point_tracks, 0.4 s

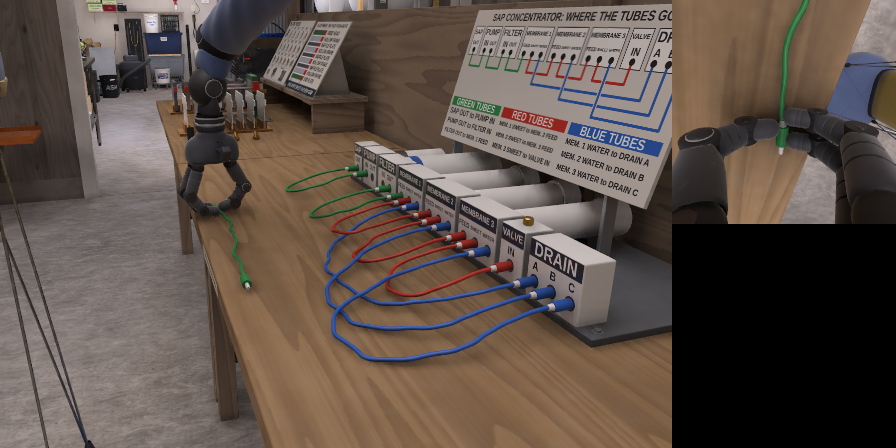R -257 -25 1277, 0 95 32, -88 16 -46, 5, tips 0 -17 158, 15 8 160, -15 13 159. Base. Camera 391, 0 -95 -32
0: (211.6, 156.4, 1.239)
1: (221.0, 210.4, 1.283)
2: (209.9, 212.1, 1.272)
3: (0.000, -0.017, 0.158)
4: (0.015, 0.008, 0.160)
5: (-0.015, 0.013, 0.159)
base: (0.000, 0.000, 0.000)

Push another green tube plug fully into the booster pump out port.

0: (210.7, 142.1, 1.229)
1: (219.1, 197.2, 1.273)
2: (210.0, 198.5, 1.264)
3: (0.000, -0.001, 0.148)
4: (0.015, -0.006, 0.151)
5: (-0.015, 0.000, 0.153)
